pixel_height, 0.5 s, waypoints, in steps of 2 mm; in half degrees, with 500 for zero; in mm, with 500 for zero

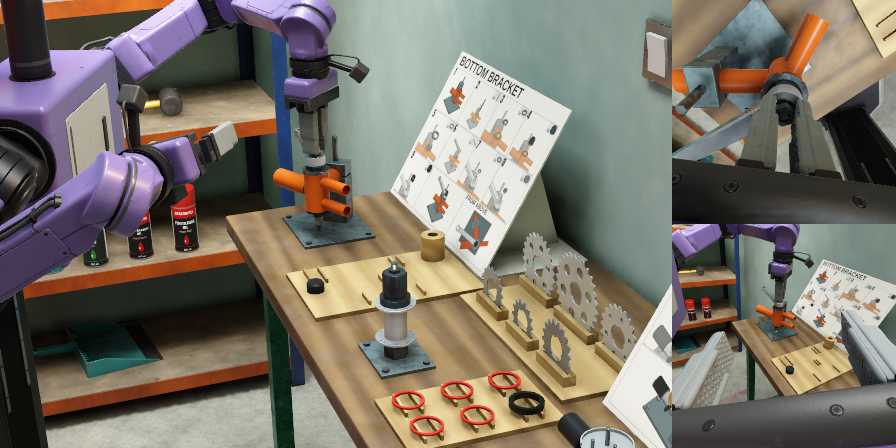R -195 431 1304, 26 7 96, 93 -29 -23, 94. L -59 607 1811, 1 100 0, -53 0 -85, 16. Camera 1645, -1 38 92, 100 4 0

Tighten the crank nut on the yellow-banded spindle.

R189143607500500500500 L313143519501650501484
